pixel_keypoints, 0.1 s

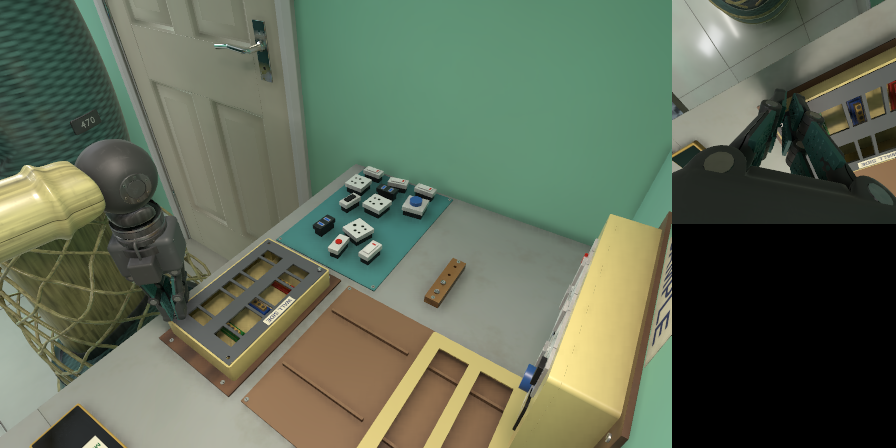R -250 119 627, 3 76 65, 99 -13 10, 7. Camera 1321, -4 -77 -64

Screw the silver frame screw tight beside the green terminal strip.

R317531498338613505349617493
